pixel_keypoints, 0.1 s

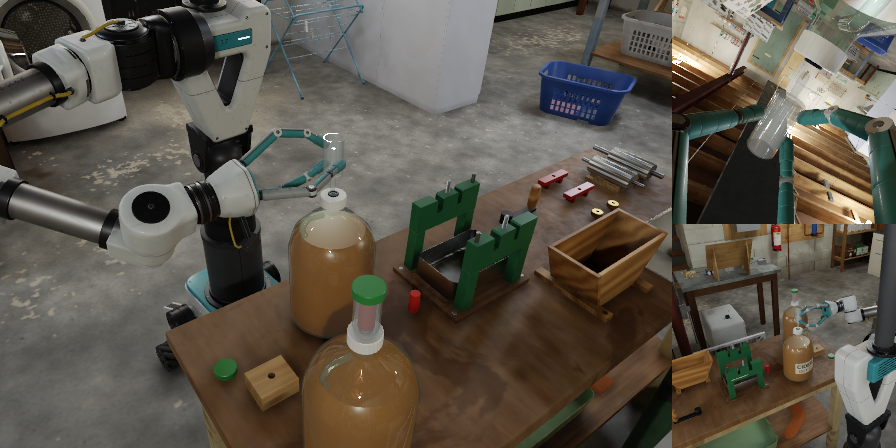R -12 -107 839, 81 -35 47, -58 -48 65, 34, tips 0 -29 199, 17 12 198, -16 12 198. Camera 750, 2 -81 -59

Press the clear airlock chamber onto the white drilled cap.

R426435501499407507485393496t500513497i494491497m506492497
